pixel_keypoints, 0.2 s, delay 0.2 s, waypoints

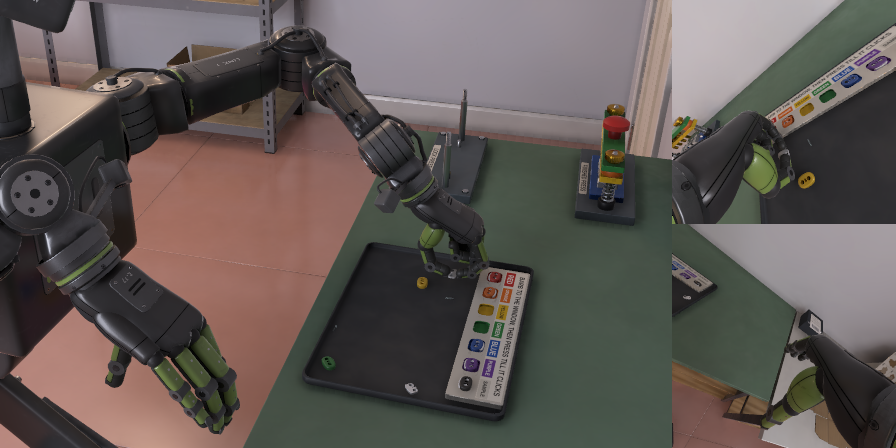R -154 154 861, 0 86 51, 94 17 -28, 96, tips 15 -12 123, 21 106 124, 4 106 125, -13 107 122, -28 104 102. L 175 79 1368, 3 86 51, -98 -9 20, 1, tips 17 -34 106, 18 -57 108, 7 -44 69, -10 -41 61, -22 -40 55. Base. Camera 789, 0 -86 -52

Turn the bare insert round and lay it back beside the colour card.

R322586500281725500391766500 L620481504610584503621586504t500499499i500502499m500500501r500501501l501500500 B500500500
